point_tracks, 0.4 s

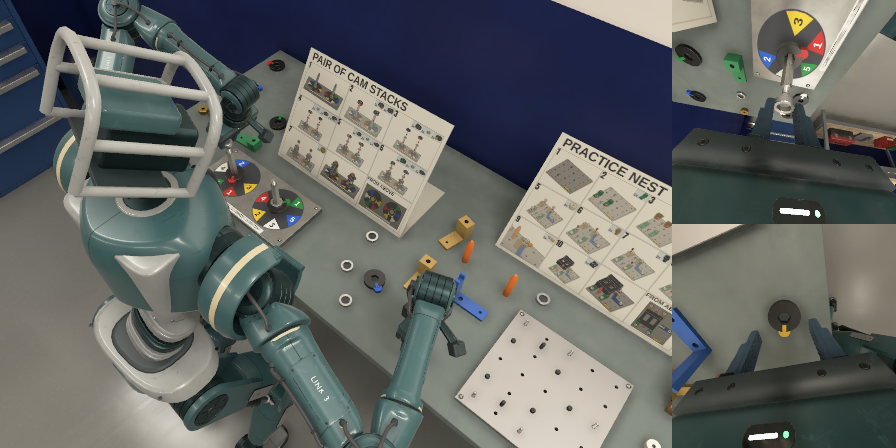R 167 238 1053, -1 59 81, -71 56 -42, 67. L -262 -202 1243, -32 29 90, -67 60 -44, 27. Base. Camera 1038, 0 -59 -81
0: (425.9, 313.7, 0.957)
1: (430.8, 326.6, 1.071)
2: (403.2, 354.6, 1.035)
10: (233.2, 114.7, 1.135)
11: (218.4, 144.0, 1.233)
12: (233.3, 133.7, 1.253)
base: (0.000, 0.000, 0.000)

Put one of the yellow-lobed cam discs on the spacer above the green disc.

0: (426.1, 314.2, 0.957)
1: (431.3, 327.3, 1.072)
2: (403.8, 355.4, 1.035)
10: (233.9, 116.5, 1.139)
11: (220.6, 144.6, 1.239)
12: (232.6, 136.2, 1.255)
